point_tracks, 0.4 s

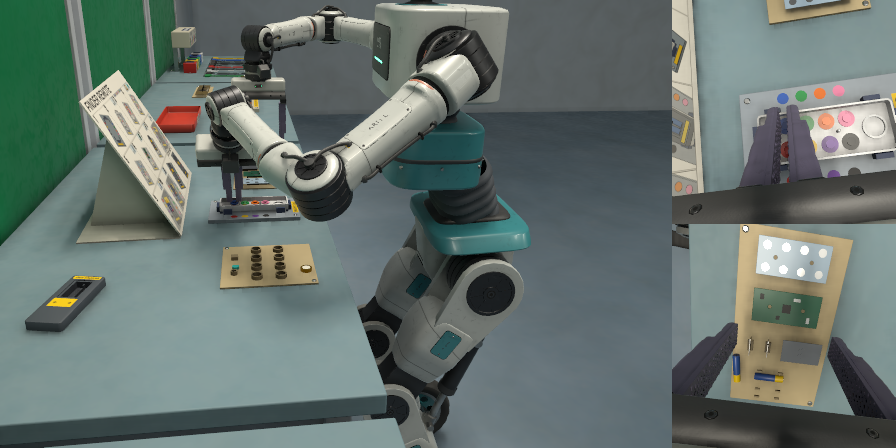R -193 -200 1498, -2 93 37, -99 3 -14, 98. L -220 -64 1271, -9 58 81, 99 -4 14, 8. Base. Camera 1252, 2 -93 -37
0: (257.7, 96.5, 1.453)
1: (282.2, 143.8, 1.506)
2: (235.4, 144.4, 1.490)
10: (229.9, 156.2, 1.174)
11: (239.5, 193.3, 1.273)
12: (226.4, 193.8, 1.269)
base: (0.000, 0.000, 0.000)

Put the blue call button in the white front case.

0: (257.7, 96.5, 1.453)
1: (282.3, 143.8, 1.506)
2: (235.4, 144.4, 1.489)
10: (229.9, 156.2, 1.174)
11: (240.7, 193.2, 1.274)
12: (225.2, 193.8, 1.269)
